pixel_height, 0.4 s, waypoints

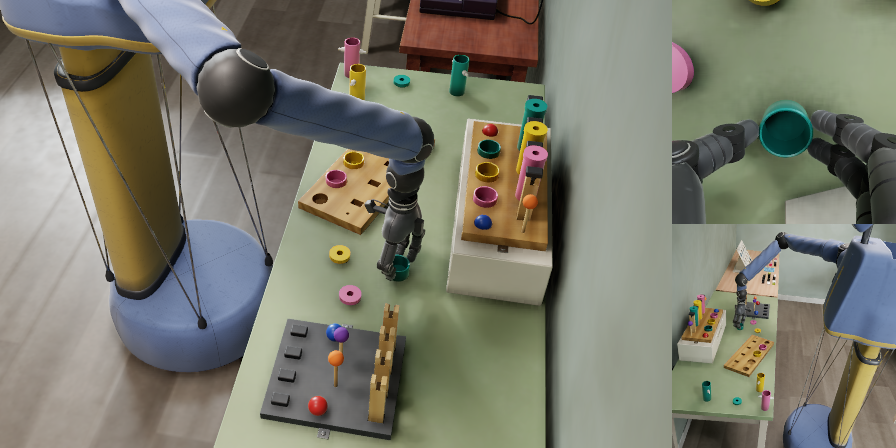R 148 1314 1205, 1 100 0, 52 0 85, 49, tips 0 -36 176, 15 35 178, -15 35 178. Base. Camera 1353, 0 70 71, 100 -1 0

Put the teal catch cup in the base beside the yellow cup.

R397261040500499500481t500506499i500495499m500495499
